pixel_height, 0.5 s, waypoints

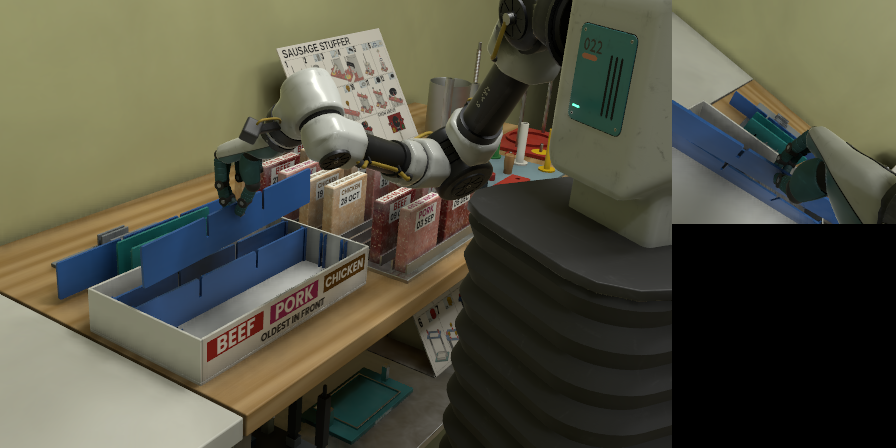R -122 475 1178, -6 100 7, -81 -9 57, 0, tips 15 39 124, 24 52 125, 7 53 125, -10 43 56, -22 42 50. Base. Camera 638, 2 39 92, 100 -6 0

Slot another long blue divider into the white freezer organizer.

R250221148500500499500t503522491i497488495m498490494r500499500l501499500
